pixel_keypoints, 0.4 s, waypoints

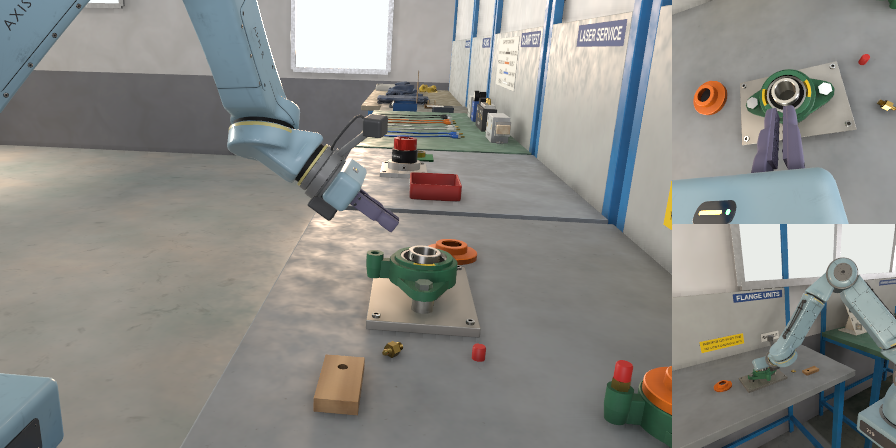R 66 -4 758, 81 59 7, -13 28 -95, 6. Camera 313, 2 -96 -28

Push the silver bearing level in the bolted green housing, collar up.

R488401480560486510558510459
